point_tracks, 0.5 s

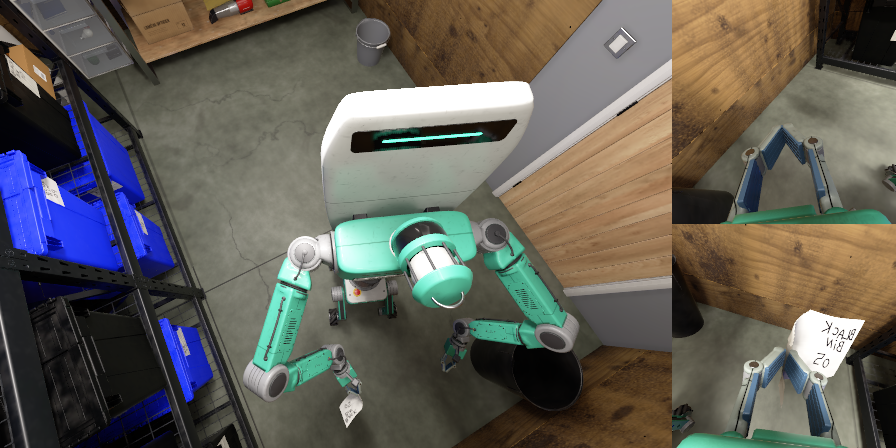R 86 674 1207, 46 83 32, -82 53 -19, 1. L 469 621 1290, -27 92 29, -95 -30 6, 0. Base. Camera 2130, 4 -29 -96
0: (342.7, 370.6, 1.169)
1: (358.4, 389.0, 1.209)
2: (354.2, 392.2, 1.205)
10: (455.2, 345.3, 1.254)
11: (442.0, 366.7, 1.290)
12: (446.5, 368.2, 1.289)
base: (0.000, 0.000, 0.000)

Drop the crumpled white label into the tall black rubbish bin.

0: (343.2, 370.3, 1.169)
1: (358.8, 388.8, 1.209)
2: (354.7, 392.0, 1.205)
10: (455.5, 345.1, 1.255)
11: (442.3, 366.6, 1.291)
12: (446.8, 368.1, 1.290)
base: (0.013, 0.084, 0.228)
